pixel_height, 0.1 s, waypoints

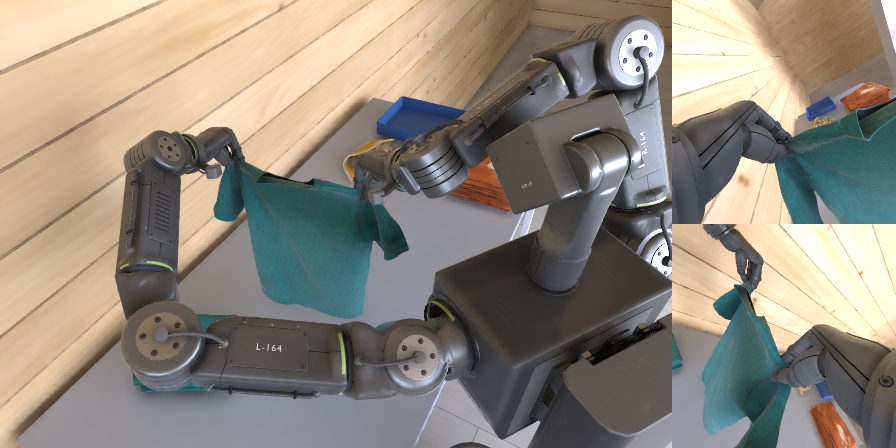R 19 530 640, -24 95 20, -45 -29 85, 0, tips 13 31 106, 18 42 106, 5 41 106, -10 38 102, -23 40 92. L -210 530 748, 29 89 35, -25 43 -87, 0, tips 9 -36 104, 18 -39 104, 3 -43 107, -11 -38 102, -24 -40 92. Base. Camera 981, -3 68 73, 100 5 0

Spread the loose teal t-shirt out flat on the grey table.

R352203449498505497500t505536480i497479489m499489494l500500500 L232165449500505501501t508468482i496516492m501514493l500500500 B500501499
